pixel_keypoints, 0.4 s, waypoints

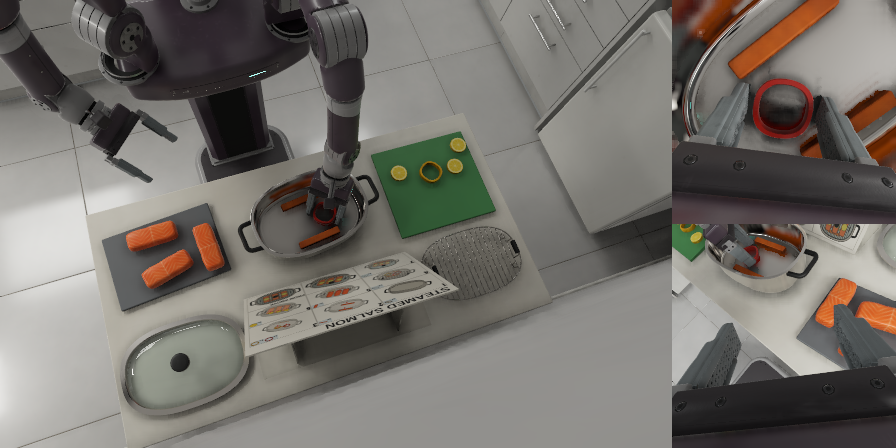R -380 -143 981, 70 49 51, -41 87 -27, 94. L -29 -30 1176, -19 62 76, -93 -36 5, 68. Base. Camera 1128, 6 -32 -95

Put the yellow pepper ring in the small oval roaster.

R269349500336367500309433500 L497431492 B500500500
